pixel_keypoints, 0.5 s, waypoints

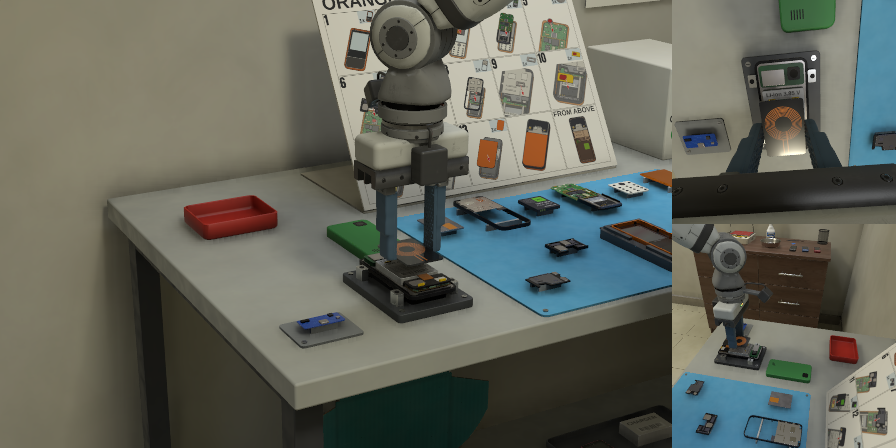R 79 20 1183, 1 94 34, 89 -16 43, 43. Camera 490, -1 -94 -34

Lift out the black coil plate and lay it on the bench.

R498339559489497565508492550
